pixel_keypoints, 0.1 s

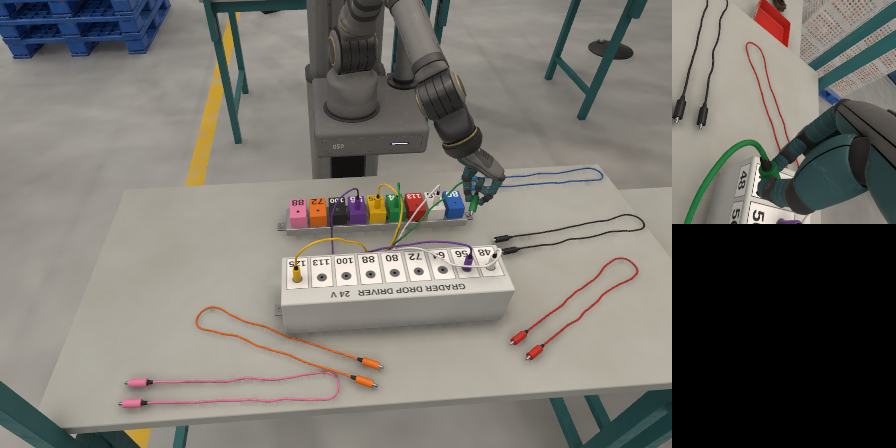R 259 -48 813, -6 71 70, 94 28 -21, 3, tips 13 29 105, 13 51 105, 5 38 53. Base. Camera 748, -1 -69 -72

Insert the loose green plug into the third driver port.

R649397437628466460638471459t501508498i501493498m500500500 B500500500
